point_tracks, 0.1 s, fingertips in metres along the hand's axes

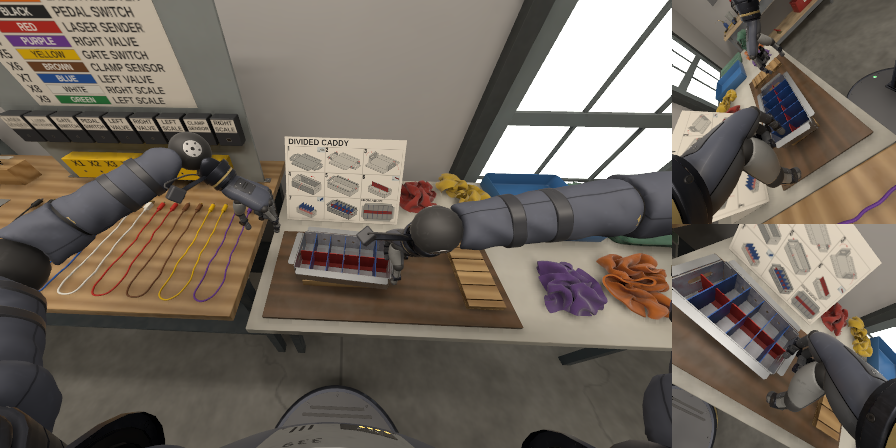R 132 103 538, -1 80 60, -3 -60 80, 40, tips 15 9 124, 15 84 126, 6 43 74, -9 40 65, -21 39 60. L -189 8 572, 0 68 74, -99 -9 9, 40, tips 15 -9 124, 15 -84 125, 7 -44 75, -10 -40 66, -22 -39 60. Base. Camera 1393, 0 -68 -74
0: (398.6, 226.2, 0.466)
1: (392.7, 275.5, 0.514)
2: (387.1, 256.7, 0.562)
3 thumb: (0.015, 0.009, 0.124)
4 index: (0.015, 0.084, 0.126)
5 middle: (0.006, 0.043, 0.074)
6 ring: (-0.009, 0.040, 0.065)
7 little: (-0.021, 0.039, 0.060)
10: (247.6, 189.0, 0.484)
11: (249.8, 224.9, 0.575)
12: (272.4, 227.2, 0.569)
13 thumb: (0.015, -0.009, 0.124)
14 index: (0.015, -0.084, 0.125)
15 middle: (0.007, -0.044, 0.075)
16 ring: (-0.010, -0.040, 0.066)
17 little: (-0.022, -0.039, 0.060)
base: (0.000, 0.000, 0.000)

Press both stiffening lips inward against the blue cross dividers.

0: (403.7, 223.4, 0.464)
1: (399.6, 272.5, 0.514)
2: (389.9, 254.0, 0.560)
3 thumb: (0.015, 0.008, 0.124)
4 index: (0.016, 0.084, 0.126)
10: (247.8, 188.9, 0.484)
11: (249.9, 224.9, 0.575)
12: (272.6, 227.2, 0.569)
13 thumb: (0.015, -0.009, 0.125)
15 middle: (0.006, -0.044, 0.075)
17 little: (-0.021, -0.039, 0.059)
